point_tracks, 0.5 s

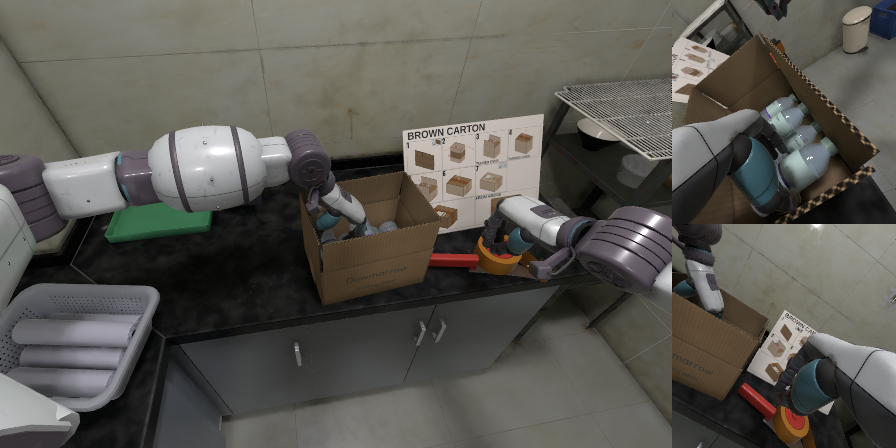R 318 40 650, -4 48 88, -16 -87 47, 0, tips 20 52 152, 30 66 155, 5 65 154. L -4 45 788, -27 70 66, -92 1 -38, 62, tips 21 -16 153, 30 -99 155, 6 -98 154. Base. Head 20 46. Camera 701, 0 -70 -72
0: (527.6, 212.6, 0.545)
1: (496.0, 247.6, 0.645)
2: (492.1, 238.6, 0.654)
3: (0.020, 0.052, 0.152)
4: (0.030, 0.066, 0.155)
5: (0.005, 0.065, 0.154)
10: (347.7, 205.0, 0.708)
11: (317.2, 242.1, 0.772)
12: (348.5, 241.0, 0.803)
13: (0.021, -0.016, 0.153)
14: (0.030, -0.099, 0.155)
15: (0.006, -0.098, 0.154)
base: (0.000, 0.000, 0.000)
head: (0.358, 0.799)

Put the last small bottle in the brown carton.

0: (519.5, 202.1, 0.559)
1: (489.0, 239.7, 0.657)
2: (484.9, 231.1, 0.667)
3: (0.021, 0.054, 0.152)
4: (0.030, 0.063, 0.154)
10: (348.5, 205.5, 0.707)
11: (313.9, 242.5, 0.767)
12: (353.0, 241.2, 0.806)
13: (0.020, -0.007, 0.152)
14: (0.030, -0.106, 0.155)
15: (0.006, -0.121, 0.153)
